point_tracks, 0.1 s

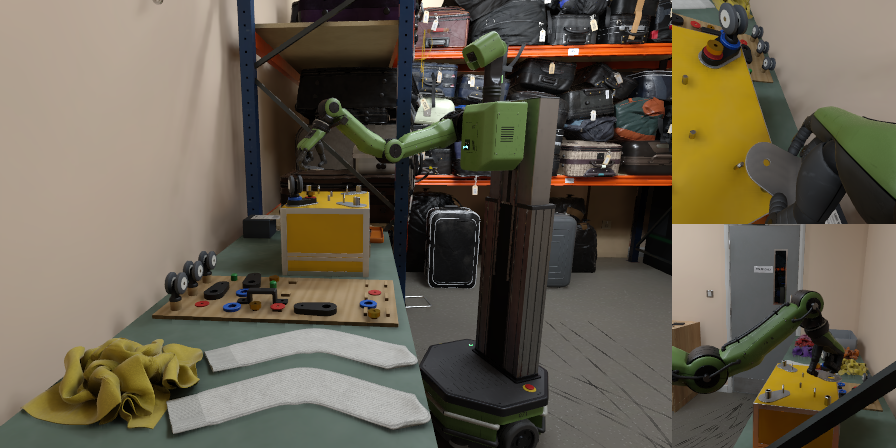R -80 -188 1443, 7 93 36, -78 28 -56, 30, tips 16 16 108, 17 77 107, 6 45 63, -10 43 56. Base. Camera 391, 0 -98 -20
0: (308.6, 134.3, 1.400)
1: (317.7, 167.6, 1.457)
2: (306.1, 170.5, 1.429)
3: (0.016, 0.016, 0.108)
4: (0.017, 0.077, 0.107)
5: (0.006, 0.045, 0.063)
6: (-0.010, 0.043, 0.056)
base: (0.000, 0.000, 0.000)

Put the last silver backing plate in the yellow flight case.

0: (308.6, 134.7, 1.399)
1: (315.9, 168.4, 1.452)
2: (307.9, 170.5, 1.433)
3: (0.016, 0.021, 0.107)
4: (0.017, 0.072, 0.107)
